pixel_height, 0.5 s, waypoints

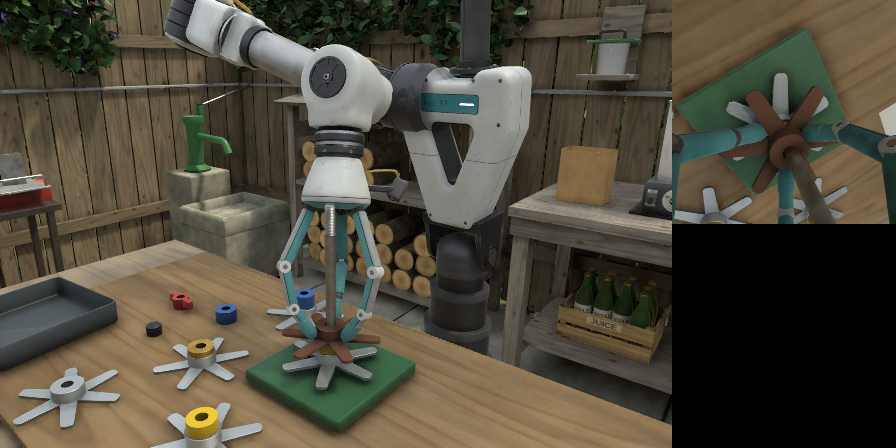R -8 298 543, -5 96 -26, -17 -27 -95, 36, tips 0 -25 200, 20 13 200, -20 14 200. Base. Camera 376, 0 29 96, 100 1 0

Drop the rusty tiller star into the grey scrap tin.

R329309102500500500482t500519494i478483490m521482490
